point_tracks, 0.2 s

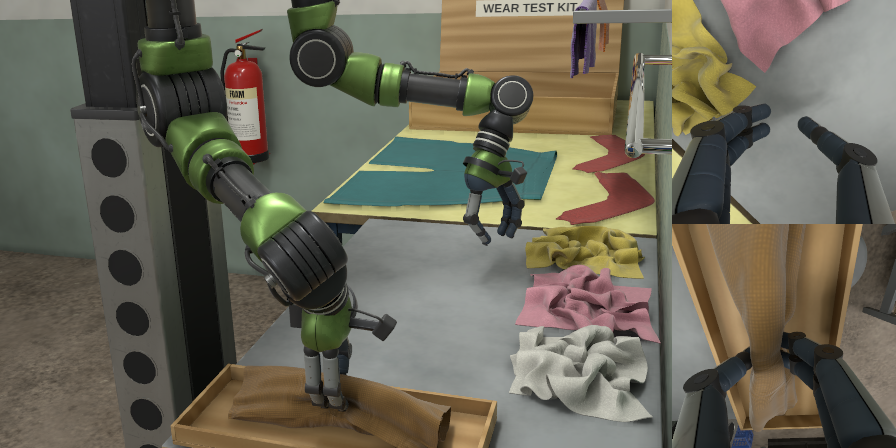R -5 221 1026, 5 94 33, -29 33 -90, 5, tips 0 -27 144, 12 -5 144, -12 -6 144. L 287 15 1483, 18 94 29, -85 30 -44, 29, tips 0 24 146, 12 -22 146, -12 -22 147. Base. Camera 1405, -5 -94 -34
0: (326.2, 313.2, 0.986)
1: (333.9, 395.5, 1.038)
2: (328.1, 406.0, 1.015)
3: (0.000, -0.027, 0.144)
4: (0.012, -0.005, 0.144)
5: (-0.012, -0.006, 0.144)
10: (486.3, 167.1, 1.448)
11: (484.5, 235.4, 1.472)
12: (505.2, 227.0, 1.494)
13: (0.000, 0.024, 0.146)
14: (0.012, -0.022, 0.146)
15: (-0.012, -0.022, 0.147)
base: (0.000, 0.000, 0.000)

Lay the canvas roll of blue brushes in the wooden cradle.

0: (324.8, 316.3, 0.982)
1: (332.0, 399.7, 1.031)
2: (327.2, 408.2, 1.013)
3: (0.000, -0.025, 0.144)
4: (0.012, -0.007, 0.143)
5: (-0.012, -0.006, 0.143)
10: (486.3, 167.1, 1.448)
11: (484.4, 235.4, 1.472)
12: (505.3, 227.0, 1.494)
14: (0.012, -0.023, 0.147)
15: (-0.012, -0.023, 0.147)
